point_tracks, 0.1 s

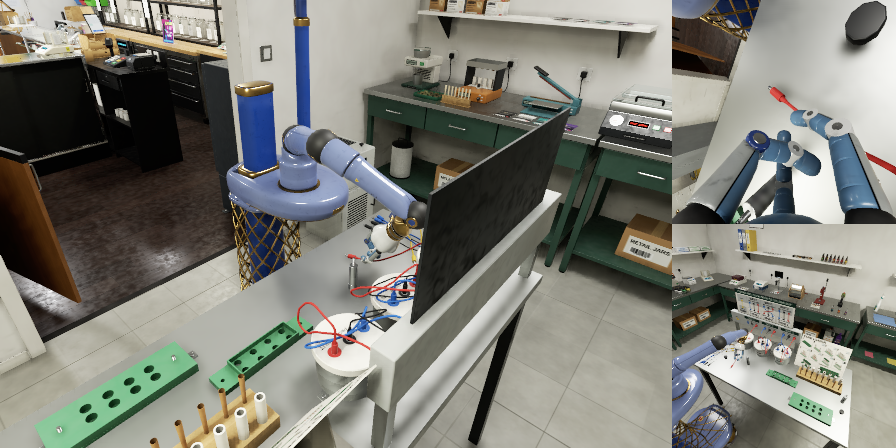R 92 89 1291, -48 44 76, 57 81 -11, 27, tips 0 29 102, 15 9 147, -15 9 146. Base. Camera 794, 2 -86 -51
0: (387.3, 235.4, 1.201)
1: (360.5, 245.6, 1.294)
2: (369.2, 258.0, 1.289)
3: (0.000, 0.029, 0.102)
4: (0.015, 0.009, 0.147)
5: (-0.015, 0.009, 0.146)
base: (0.000, 0.000, 0.000)

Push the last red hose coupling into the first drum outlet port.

0: (382.4, 235.8, 1.230)
1: (354.2, 247.3, 1.315)
2: (363.7, 258.9, 1.313)
